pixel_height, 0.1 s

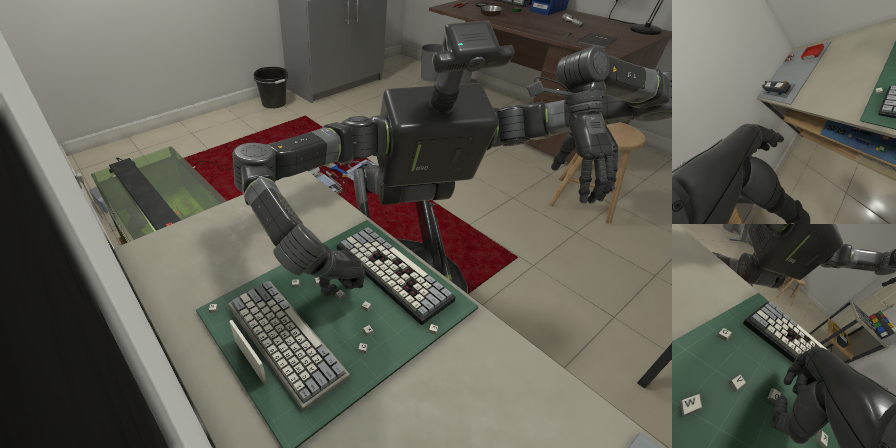R -4 719 618, 0 100 0, 78 0 63, 9, tips 18 30 107, 18 64 108, 7 44 74, -10 40 66, -22 39 60. L 481 511 724, 0 100 0, -13 0 99, 96, tips 15 12 123, 21 -106 124, 4 -106 125, -13 -107 122, -28 -104 102. Base. Camera 754, -1 65 76, 100 2 0

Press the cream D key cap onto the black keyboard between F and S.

R340293017500500500501t500500500i500500500m500500500r500500500l500500499 L570180243500500500500 B500500500
